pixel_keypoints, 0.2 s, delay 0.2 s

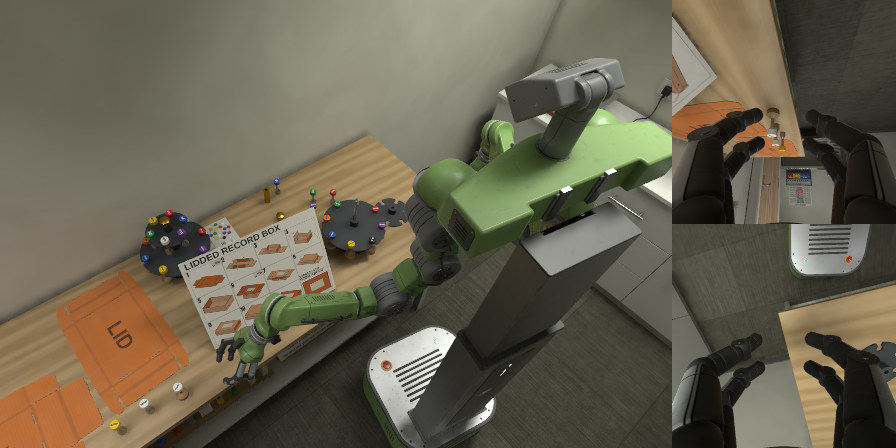R 490 -125 1612, -4 61 79, -90 33 -30, 46, tips 18 -31 146, 18 31 147, -18 31 147, -18 -31 147. L -285 385 1223, -59 68 43, 44 72 -54, 46, tips 18 31 146, 18 -31 146, -18 -30 146, -18 31 147. Base. Camera 1324, 4 -61 -79

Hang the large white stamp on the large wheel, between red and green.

R647410500645441501628451499t500500500i500500500m500500500r500500500 L412676499393728501386700497t500499500i500502500m500502500r500496499 B500500500
